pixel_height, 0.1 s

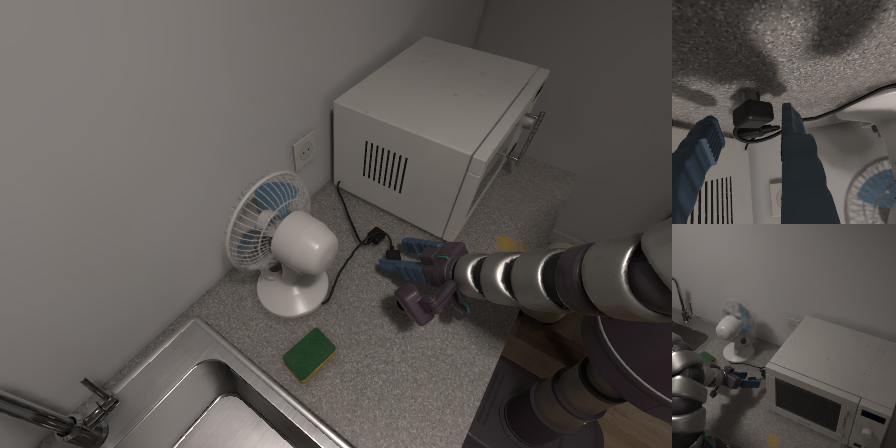R 122 690 469, -55 64 53, -69 0 -72, 70. Camera 737, 0 76 65, 100 0 0

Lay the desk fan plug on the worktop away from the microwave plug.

R383263041500499500488
